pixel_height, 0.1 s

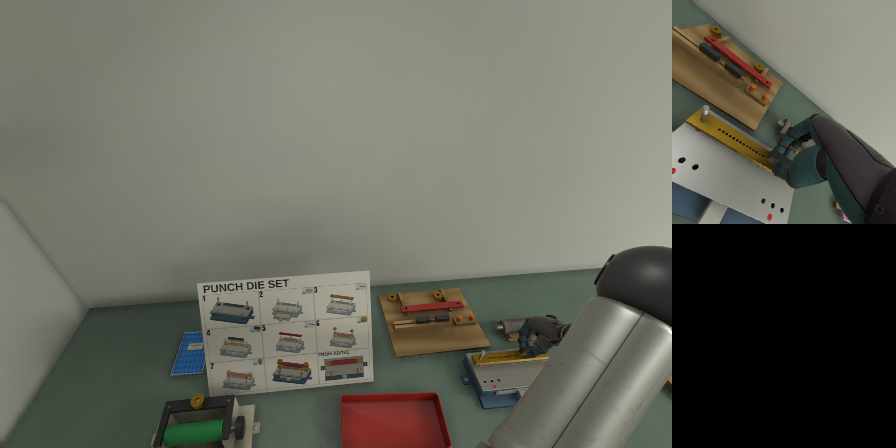R 497 758 458, 0 100 0, -9 0 100, 9, tips 15 34 125, 24 58 126, 6 58 126, -10 43 56, -22 42 51. Base. Camera 846, 0 61 79, 100 0 0

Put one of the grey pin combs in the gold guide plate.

R527349082500500500491t502522492i498489496m500489495r500500500l500500500
